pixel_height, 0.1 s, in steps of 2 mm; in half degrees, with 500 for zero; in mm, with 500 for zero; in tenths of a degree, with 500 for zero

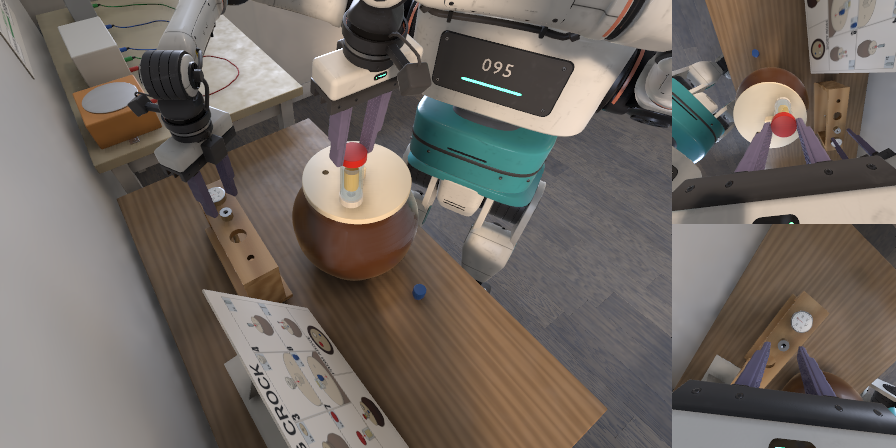R -229 528 462, 0 100 1, 46 0 89, 50. L 20 375 428, -10 98 14, -83 0 -55, 45. Base. Camera 1441, -1 80 60, 100 1 0

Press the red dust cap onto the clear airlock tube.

R220199457500500500500 L351149533500500500490 B500500500
